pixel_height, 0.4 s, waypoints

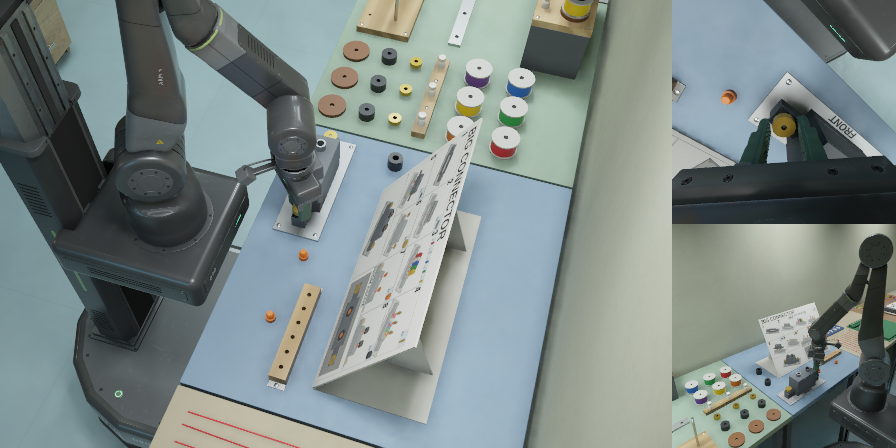R -66 1130 796, 1 100 5, -46 -4 89, 31. Base. Camera 1188, 0 83 56, 100 0 0

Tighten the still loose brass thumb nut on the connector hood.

R298201071500412495500 B500500500
